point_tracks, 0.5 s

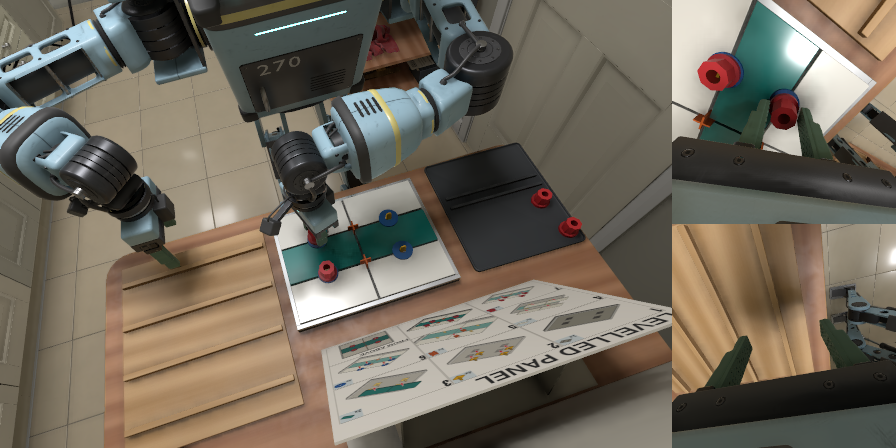R -306 32 696, 8 51 86, -30 -81 51, 81. L -41 15 738, 7 51 86, -59 -68 44, 35. Base. Camera 701, -7 -50 -86
0: (133.9, 204.5, 0.593)
1: (171.2, 264.0, 0.670)
2: (167.1, 218.2, 0.722)
10: (306.1, 195.9, 0.635)
11: (306.4, 221.3, 0.750)
12: (322.2, 240.4, 0.726)
base: (0.000, 0.000, 0.000)

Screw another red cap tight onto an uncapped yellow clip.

0: (133.9, 204.5, 0.594)
1: (171.2, 264.0, 0.671)
2: (167.2, 218.2, 0.722)
10: (306.5, 195.9, 0.635)
11: (300.6, 229.9, 0.741)
12: (328.2, 231.4, 0.735)
